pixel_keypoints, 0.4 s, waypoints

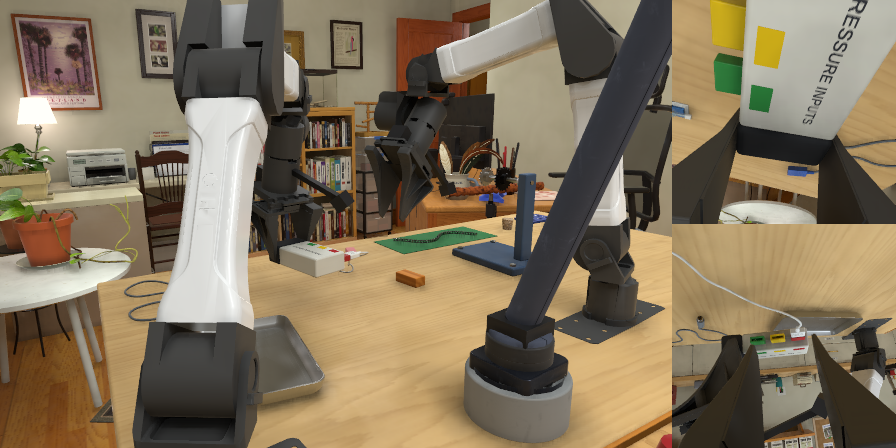R 98 -19 804, -48 83 -29, 72 18 -67, 40. L -75 40 763, -14 90 40, -76 16 -63, 58. Camera 297, -2 -97 -22

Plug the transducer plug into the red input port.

R600395527558470527586479528 L432454375407573403452563378
